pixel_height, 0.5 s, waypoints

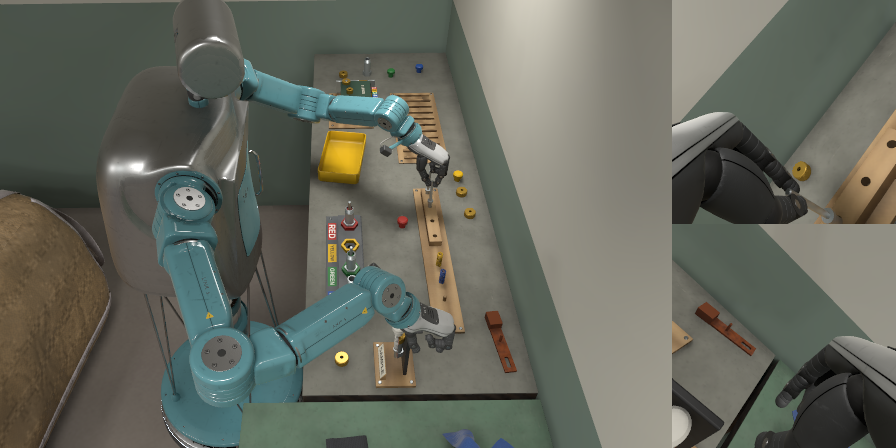R 167 971 639, -1 100 0, 100 1 1, 17, tips 15 25 124, 15 69 126, 6 44 74. L 244 1026 1180, 10 99 -3, -96 10 25, 0, tips 15 -36 124, 16 -53 126, 6 -44 66. Base. Camera 1139, -1 71 71, 100 1 0

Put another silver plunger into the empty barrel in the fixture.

R427346168500500500501t500500500i500500500m500500500 L427165194t501493498i501508497m500499498 B500500500
